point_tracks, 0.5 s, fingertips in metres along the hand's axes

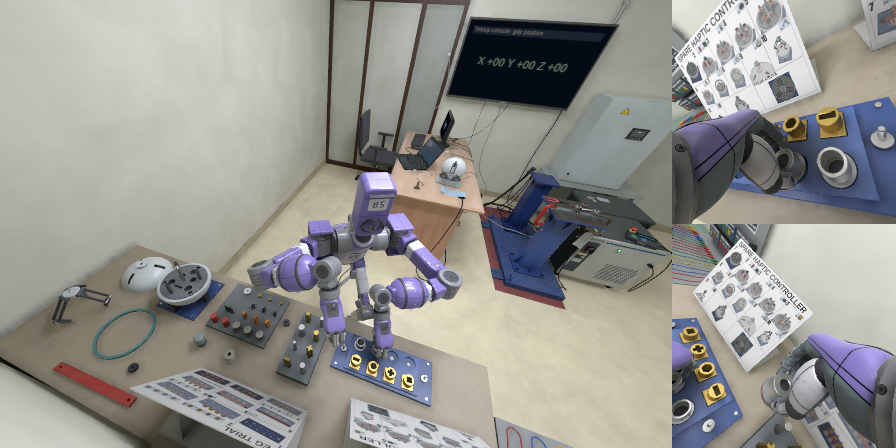R -1 350 771, -5 78 63, 18 63 -76, 28, tips 15 24 124, 24 68 125, 6 67 125, -10 43 56. L 160 479 935, -4 77 64, -19 -64 75, 28, tips 16 -25 124, 24 -69 125, 6 -68 125, -10 -43 56. Base. Camera 1000, 6 -77 -63
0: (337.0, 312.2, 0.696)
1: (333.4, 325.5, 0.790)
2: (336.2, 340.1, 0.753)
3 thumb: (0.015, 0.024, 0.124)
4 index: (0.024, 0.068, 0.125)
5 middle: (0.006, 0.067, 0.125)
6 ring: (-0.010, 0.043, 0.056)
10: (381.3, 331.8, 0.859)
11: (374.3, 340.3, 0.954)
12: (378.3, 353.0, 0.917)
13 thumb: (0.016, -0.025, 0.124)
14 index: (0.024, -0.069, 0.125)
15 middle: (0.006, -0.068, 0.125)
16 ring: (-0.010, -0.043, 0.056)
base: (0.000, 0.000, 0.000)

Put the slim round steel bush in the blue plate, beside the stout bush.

0: (337.0, 311.9, 0.696)
1: (333.9, 327.4, 0.784)
2: (335.8, 337.5, 0.758)
3 thumb: (0.017, 0.045, 0.118)
4 index: (0.022, 0.057, 0.122)
5 middle: (0.006, 0.058, 0.121)
6 ring: (-0.010, 0.044, 0.056)
10: (381.0, 333.1, 0.864)
11: (374.6, 343.3, 0.953)
12: (377.4, 352.1, 0.928)
13 thumb: (0.017, -0.046, 0.117)
14 index: (0.023, -0.059, 0.122)
15 middle: (0.006, -0.058, 0.121)
